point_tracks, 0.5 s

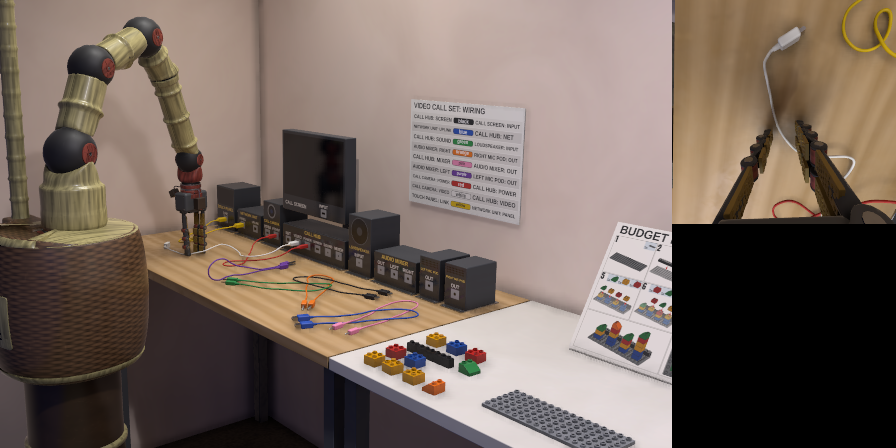R -442 74 2581, 1 98 21, 61 -17 78, 36. Base. Camera 1451, 0 -98 -21
0: (190.7, 209.0, 2.556)
1: (185.8, 248.7, 2.559)
2: (199.1, 245.2, 2.603)
base: (0.000, 0.000, 0.000)

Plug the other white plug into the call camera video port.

0: (190.1, 189.9, 2.542)
1: (185.1, 229.8, 2.546)
2: (198.5, 226.6, 2.590)
